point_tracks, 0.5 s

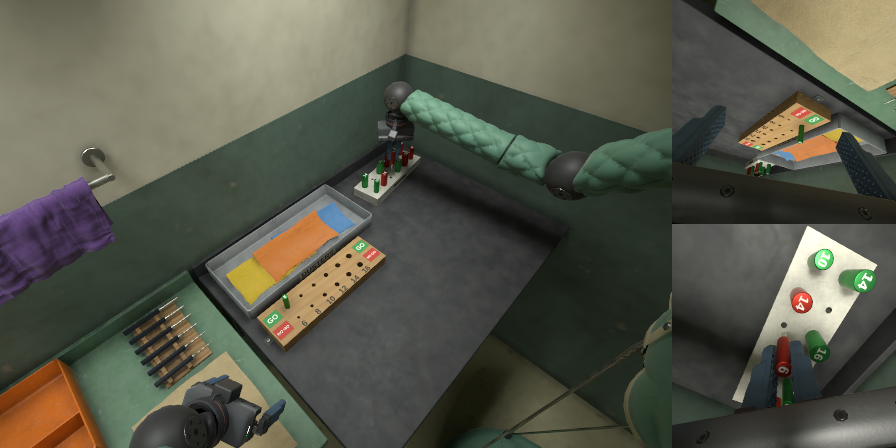R 192 -231 1195, 3 68 73, -100 1 4, 14. L -154 306 637, 25 16 95, -93 -25 29, 110. Base. Camera 854, -4 -68 -73
0: (395.2, 123.1, 1.107)
1: (397.1, 154.6, 1.194)
2: (387.0, 154.8, 1.196)
10: (209.9, 417.6, 0.522)
11: (219.1, 379.9, 0.655)
12: (281.0, 407.6, 0.618)
base: (0.000, 0.000, 0.000)

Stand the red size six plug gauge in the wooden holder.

0: (390.7, 129.8, 1.029)
1: (392.3, 163.1, 1.115)
2: (383.1, 163.3, 1.116)
10: (209.8, 417.9, 0.522)
11: (219.1, 380.2, 0.655)
12: (281.0, 407.8, 0.618)
